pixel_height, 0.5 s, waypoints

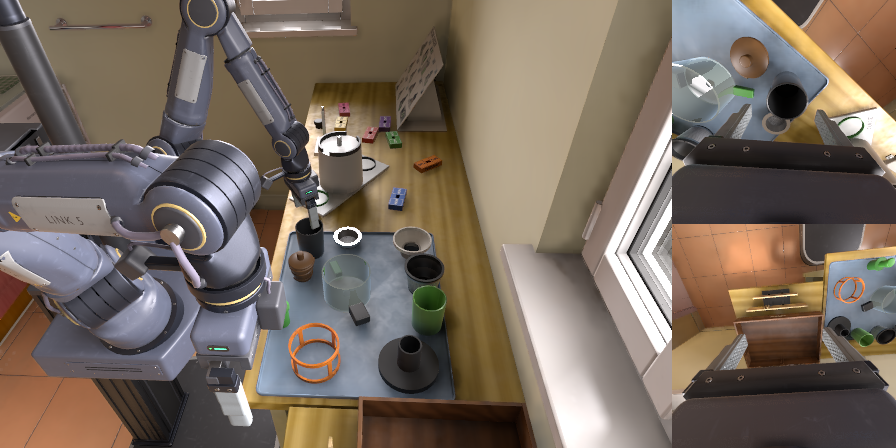R -110 431 282, 0 100 0, 7 0 100, 110. L -112 756 935, 7 100 4, -46 0 89, 92. Base. Camera 909, -3 65 76, 100 5 0

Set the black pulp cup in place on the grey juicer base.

R251361477500500500500 L305214138500500500500 B500500500
